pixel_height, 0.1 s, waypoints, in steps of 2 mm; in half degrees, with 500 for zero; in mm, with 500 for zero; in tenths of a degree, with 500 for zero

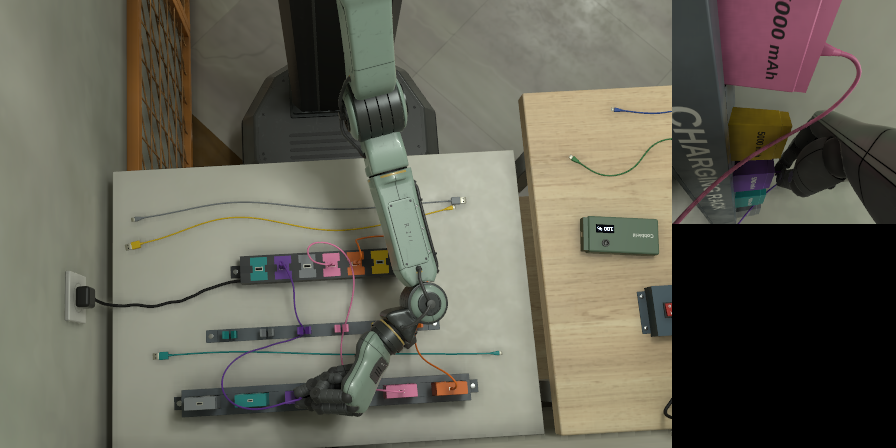R -50 1305 -40, -93 33 -18, 2 -45 -89, 0, tips 14 49 148, 23 64 151, 8 55 76, -14 52 67. Base. Camera 2269, 0 98 20, 100 0 0

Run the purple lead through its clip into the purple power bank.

R304396480498500500500t511534484i507463481m500499501r500500500 B501500500
